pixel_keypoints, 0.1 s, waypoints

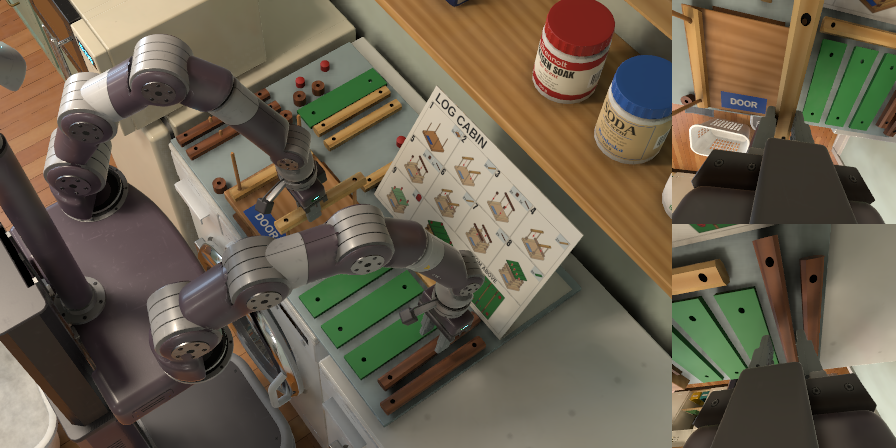R 189 216 1750, -12 59 80, 59 69 -42, 35. L -53 -31 1764, 11 45 89, 57 70 -43, 25. Base. Camera 1694, -3 -51 -86

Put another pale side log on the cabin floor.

R611618500588650500606682500 L465464540476511541472500534 B500500500
